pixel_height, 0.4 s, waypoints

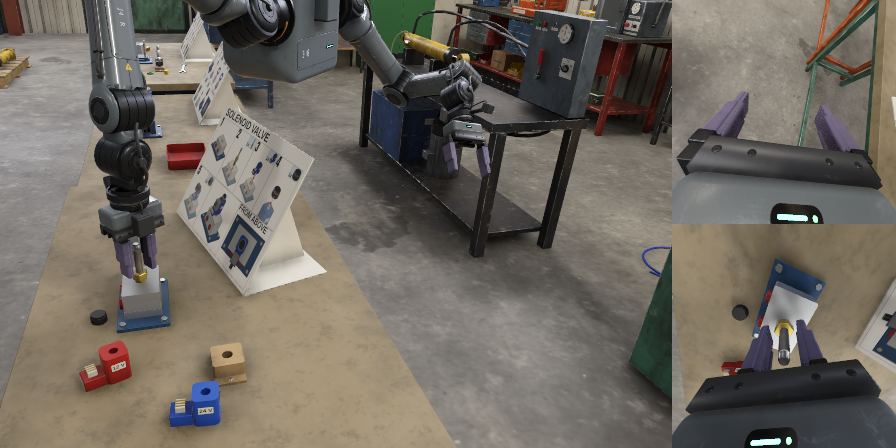R -335 529 846, 0 100 0, 64 0 77, 35. L 363 490 1305, 12 73 -68, -91 -19 -37, 94. Base. Camera 619, 2 45 89, 100 -5 0

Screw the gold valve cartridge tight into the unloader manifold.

R138265088500401500500 L468168129 B500500500
